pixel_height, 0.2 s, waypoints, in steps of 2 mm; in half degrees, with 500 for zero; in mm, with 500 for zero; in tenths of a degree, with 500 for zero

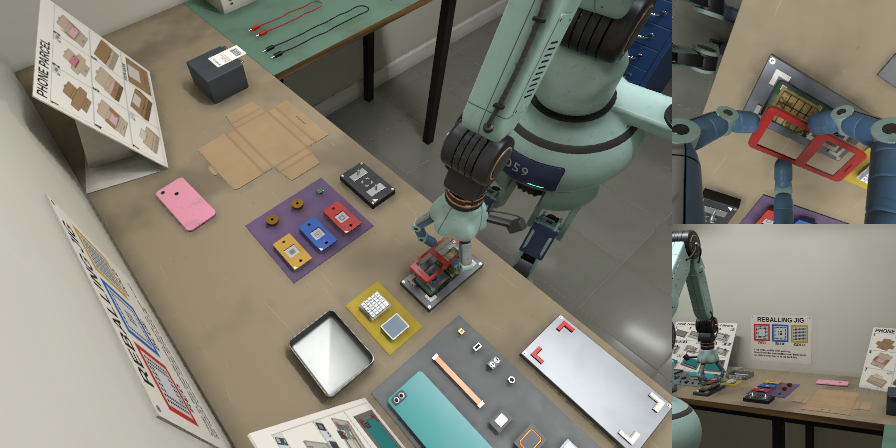R 167 679 419, 0 100 0, -78 0 -62, 49, tips 0 -33 138, 29 15 136, -28 16 136. Base. Camera 1548, -5 81 58, 100 6 0

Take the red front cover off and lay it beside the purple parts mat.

R434233435500500500485t500506498i491496497m509496497
